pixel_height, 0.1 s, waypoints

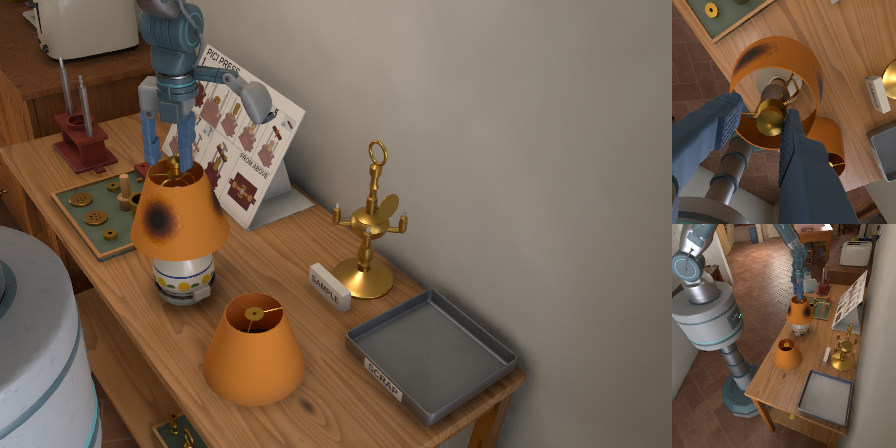R -227 647 1033, 0 100 0, 99 0 -14, 42. Base. Camera 948, 4 59 80, 100 -7 0

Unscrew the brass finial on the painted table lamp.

R181161301500499500458 B500499501
